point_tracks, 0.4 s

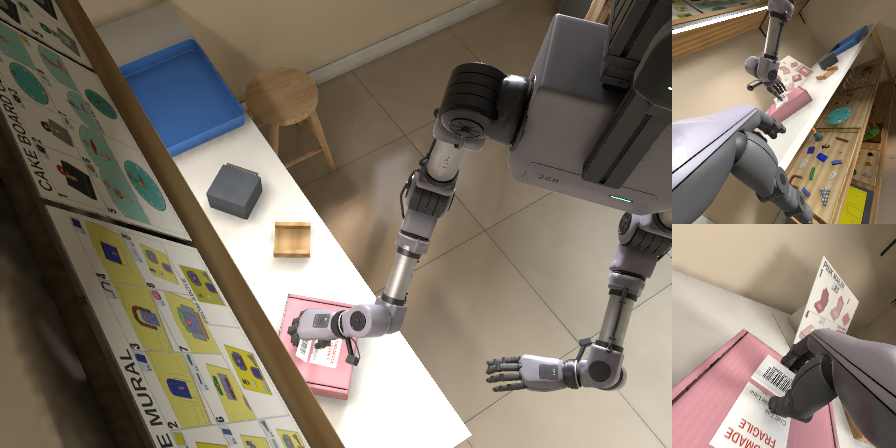R -68 291 1543, -17 47 87, -97 -25 -6, 32, tips 14 23 125, 22 69 125, 5 71 125, -13 70 122, -33 71 109. L 419 356 1507, -38 39 84, 91 30 28, 96, tips 15 12 123, 26 -104 125, 5 -106 125, -16 -106 122, -40 -102 103. Base. Camera 1566, 2 -50 -87
0: (314.4, 326.1, 1.439)
1: (317.5, 344.6, 1.545)
2: (296.9, 339.6, 1.542)
3: (0.014, 0.023, 0.125)
4: (0.022, 0.069, 0.125)
5: (0.005, 0.071, 0.125)
6: (-0.013, 0.070, 0.122)
7: (-0.033, 0.071, 0.109)
10: (543.7, 361.5, 1.406)
11: (530.7, 377.7, 1.523)
12: (490.1, 366.3, 1.491)
13: (0.015, 0.012, 0.123)
14: (0.026, -0.104, 0.125)
15: (0.005, -0.106, 0.125)
16: (-0.016, -0.106, 0.122)
17: (-0.040, -0.102, 0.103)
base: (0.000, 0.000, 0.000)

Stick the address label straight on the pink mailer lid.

0: (313.7, 327.1, 1.446)
1: (316.8, 345.4, 1.552)
2: (296.5, 340.5, 1.549)
3: (0.015, 0.024, 0.125)
6: (-0.012, 0.071, 0.122)
10: (543.9, 361.4, 1.406)
11: (531.0, 377.6, 1.523)
12: (490.3, 366.2, 1.491)
13: (0.015, 0.011, 0.123)
14: (0.026, -0.106, 0.125)
17: (-0.040, -0.102, 0.104)
